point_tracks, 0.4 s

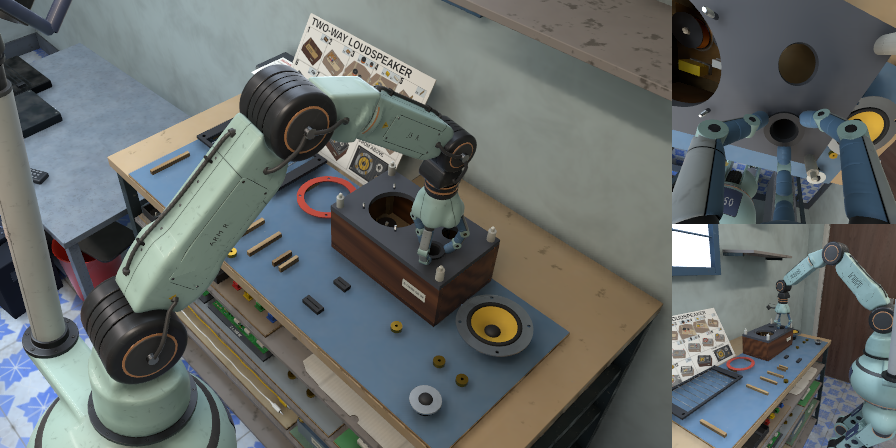R 186 45 1348, 0 71 70, 54 59 -60, 42, tips 0 -28 146, 25 14 146, -26 15 146. Base. Camera 1115, 0 -72 -70
0: (438.2, 200.6, 1.264)
1: (421.9, 236.9, 1.367)
2: (442.0, 256.5, 1.330)
3: (0.000, -0.028, 0.146)
4: (0.025, 0.014, 0.146)
5: (-0.026, 0.015, 0.146)
base: (0.000, 0.000, 0.000)

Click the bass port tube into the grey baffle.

0: (438.2, 201.1, 1.265)
1: (420.2, 235.7, 1.371)
2: (443.6, 258.7, 1.328)
3: (0.000, -0.032, 0.146)
4: (0.029, 0.017, 0.146)
5: (-0.031, 0.018, 0.146)
